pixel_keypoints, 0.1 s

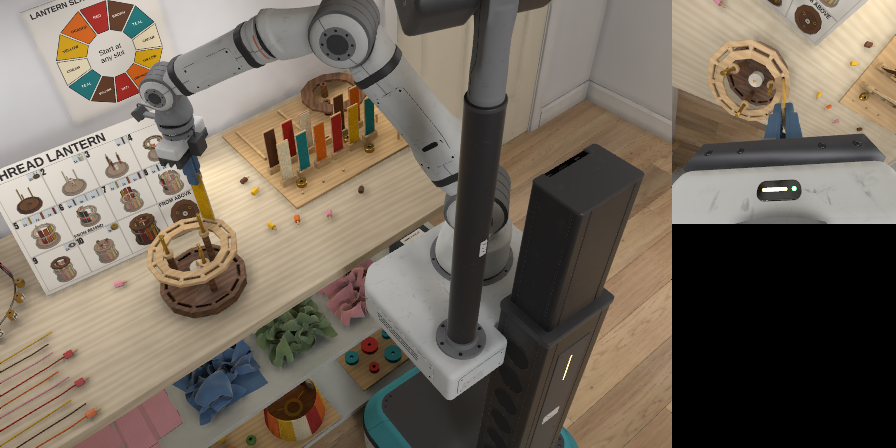R -293 -97 1290, 9 68 72, 34 -70 62, 4. Base. Camera 1092, -9 -69 -72

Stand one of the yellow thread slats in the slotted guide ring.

R343362501357433502360425499 B500500500
